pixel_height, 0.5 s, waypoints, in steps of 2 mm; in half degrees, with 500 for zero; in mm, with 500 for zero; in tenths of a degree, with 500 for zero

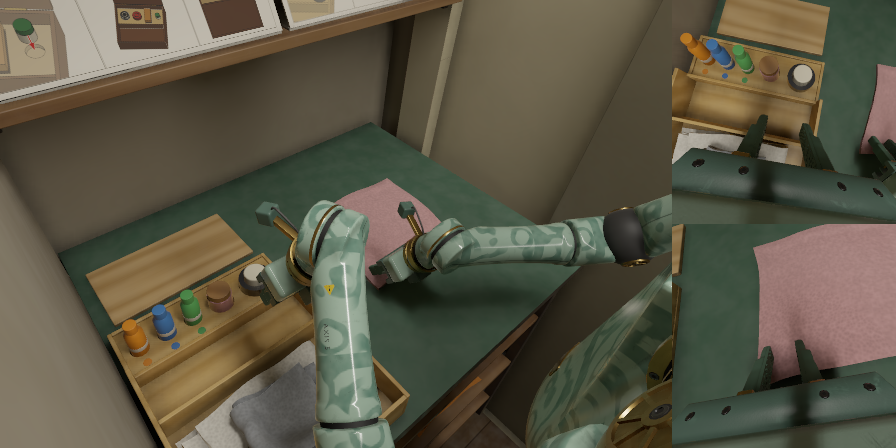R 122 677 596, -40 78 48, 76 -1 64, 31. L -61 548 428, -35 88 32, 76 7 64, 45. Base. Camera 1495, 3 69 72, 100 -4 0

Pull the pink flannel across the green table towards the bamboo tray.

R379302407499500500501 L281288473 B500500500
